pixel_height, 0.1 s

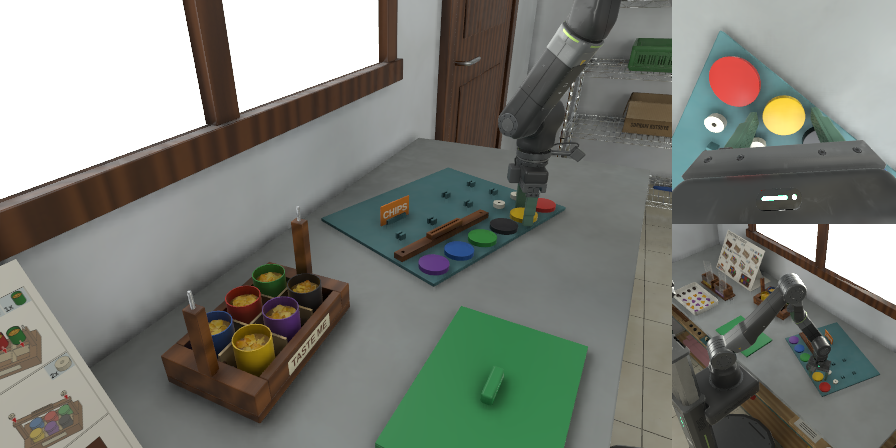R 406 503 941, 0 100 -1, -15 -1 -99, 76. Base. Camera 526, -3 48 88, 100 5 0

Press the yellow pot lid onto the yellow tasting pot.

R523211023500500500500 B500500500
